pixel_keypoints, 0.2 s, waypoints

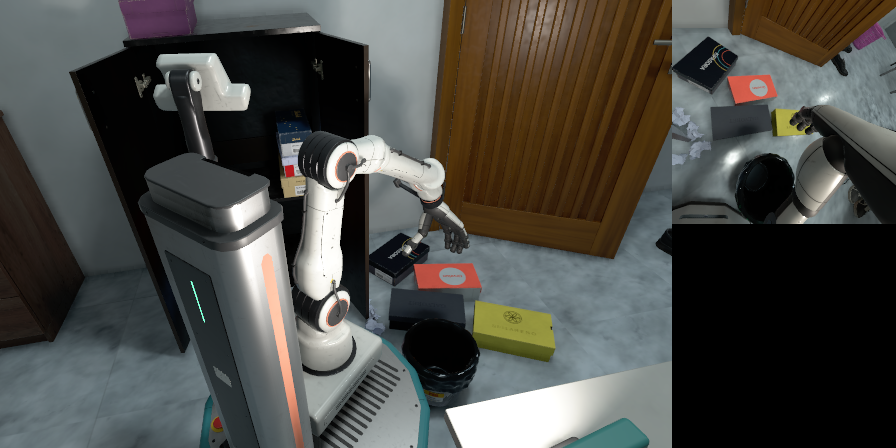R 299 91 1313, -18 93 31, 80 -4 60, 136, tips 22 -38 162, 30 170 162, 6 171 163, -18 171 157, -40 167 130. Base. Camera 1315, -5 -83 -56

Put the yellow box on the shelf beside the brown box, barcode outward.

R607492524586549520613537526t500500500i500500500r500500500l500500500 B500500500
